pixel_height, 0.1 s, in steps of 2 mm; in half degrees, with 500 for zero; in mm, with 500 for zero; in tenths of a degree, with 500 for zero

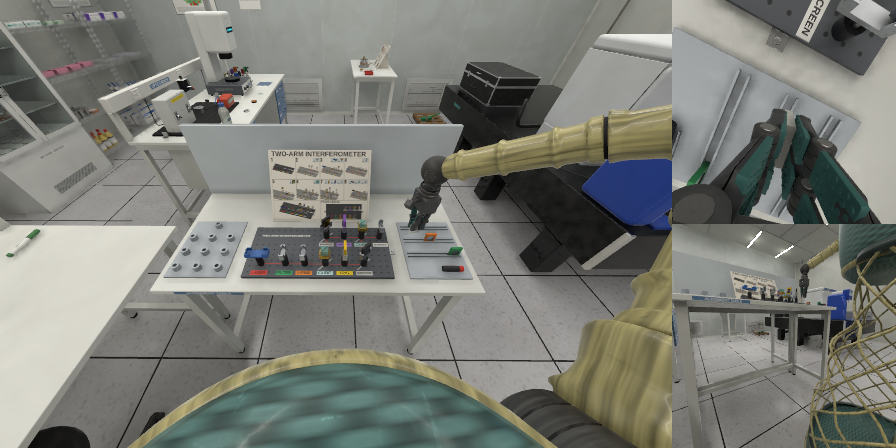R 300 594 587, 0 100 0, -17 0 99, 8. Base. Camera 1557, 0 71 71, 100 0 0

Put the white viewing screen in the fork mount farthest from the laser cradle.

R416220492500481500492 B500500500
